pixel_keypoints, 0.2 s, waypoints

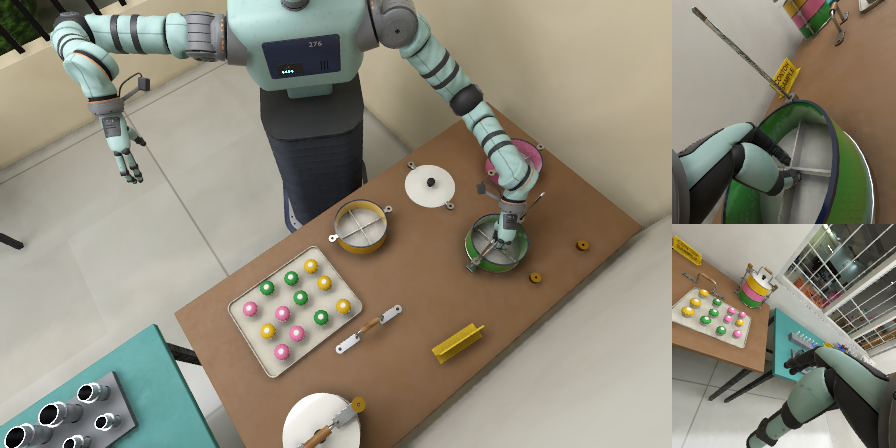R -443 -143 853, 5 43 90, 10 90 -43, 81, tips 13 -10 103, 18 89 104, 3 90 105. L 442 56 1044, 6 51 86, 8 -86 50, 0, tips 15 -30 104, 15 -46 105, 5 -38 53. Base. Camera 1020, -6 -42 -90

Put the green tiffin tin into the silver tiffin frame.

R273352500307377500302432500 L662511489648536492649550488t502490497i501509496m500500500 B500500500
